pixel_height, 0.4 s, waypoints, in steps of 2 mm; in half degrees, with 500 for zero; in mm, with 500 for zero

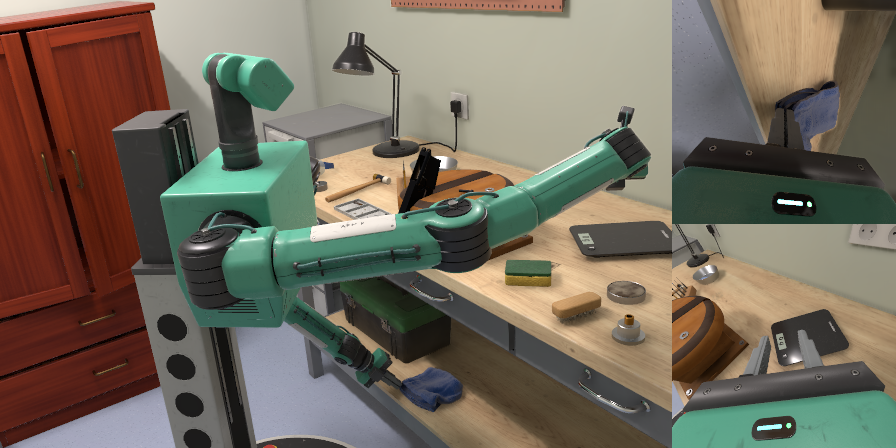R 511 502 1354, 21 50 84, 97 0 -24, 40. L 49 1258 1767, 67 73 10, 72 -68 11, 2. Camera 1536, -4 38 93, 99 11 0

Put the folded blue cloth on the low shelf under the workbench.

R608175517499500500500 L395381139500501500502
